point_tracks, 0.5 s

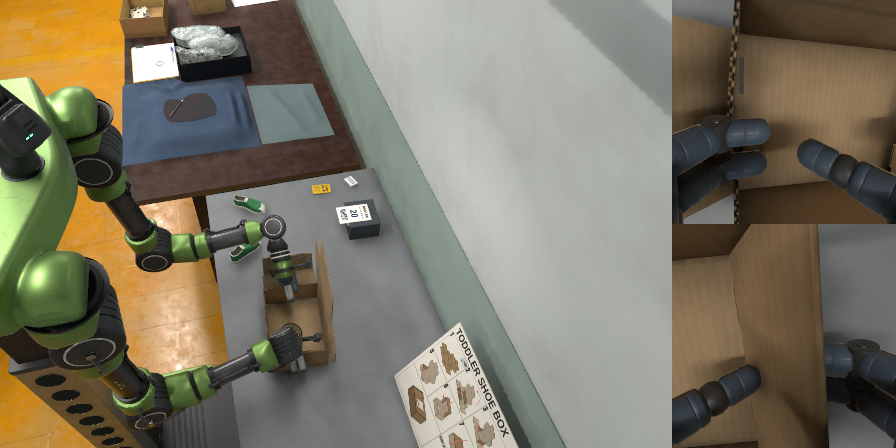R -105 396 1494, 15 63 76, 16 74 -65, 28, tips 0 -22 128, 12 22 130, -12 22 130. L -133 224 1579, 18 77 62, 13 60 -79, 17, tips 0 17 129, 12 -17 131, -12 -18 131. Base. Camera 1444, 3 -64 -77
0: (290.4, 338.7, 1.402)
1: (298.3, 350.0, 1.509)
2: (300.1, 364.9, 1.478)
3: (0.000, -0.022, 0.128)
4: (0.012, 0.022, 0.130)
5: (-0.012, 0.022, 0.130)
10: (282.7, 267.5, 1.505)
11: (292.5, 299.2, 1.565)
12: (291.8, 290.7, 1.594)
13: (0.000, 0.017, 0.129)
14: (0.012, -0.017, 0.131)
15: (-0.012, -0.018, 0.131)
base: (0.000, 0.000, 0.000)

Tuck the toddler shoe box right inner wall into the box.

0: (290.5, 338.6, 1.403)
1: (298.7, 352.7, 1.504)
2: (299.8, 362.0, 1.484)
3: (0.000, -0.014, 0.125)
4: (0.012, 0.015, 0.128)
5: (-0.012, 0.015, 0.128)
10: (282.8, 268.1, 1.510)
11: (292.5, 300.1, 1.567)
12: (291.8, 291.8, 1.597)
14: (0.012, -0.017, 0.132)
15: (-0.012, -0.017, 0.131)
